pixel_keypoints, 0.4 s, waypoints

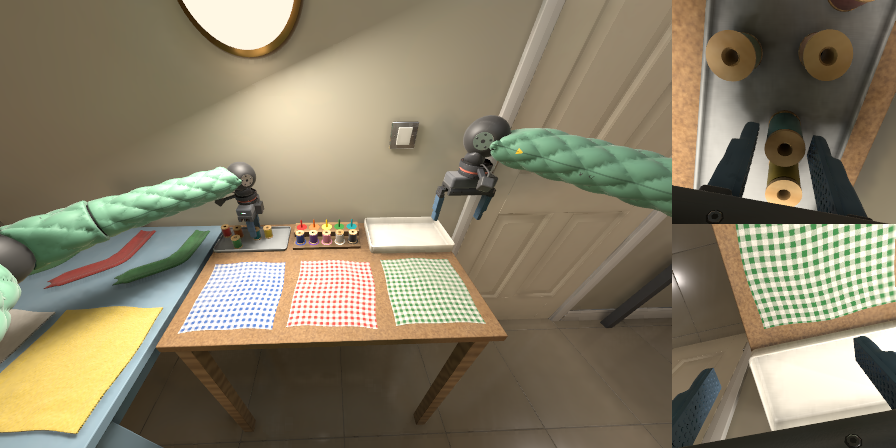R 335 -25 621, 0 81 58, -100 2 -3, 110. L -294 21 817, 0 81 58, -3 -58 81, 41. Base. Camera 536, 0 -81 -58

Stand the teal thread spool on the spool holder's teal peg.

R634425500641485500596486500 L411464500421501495418514506 B500500500
